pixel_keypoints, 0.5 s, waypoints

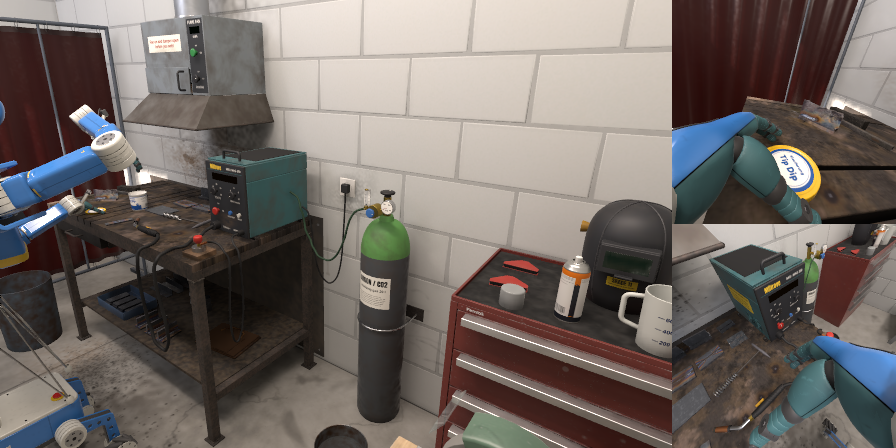R -823 -245 1647, -22 47 85, 90 43 -1, 96, tips 15 -12 123, 21 106 124, 4 106 125. L -1217 -72 2120, 35 27 90, 88 25 -42, 96, tips 16 18 120, 21 -111 121, 4 -112 123. Base. Camera 613, 0 -94 -33

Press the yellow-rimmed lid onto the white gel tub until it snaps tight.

R284376500 L238466500266480501254473498t500498501i500524504m500523503 B500500500
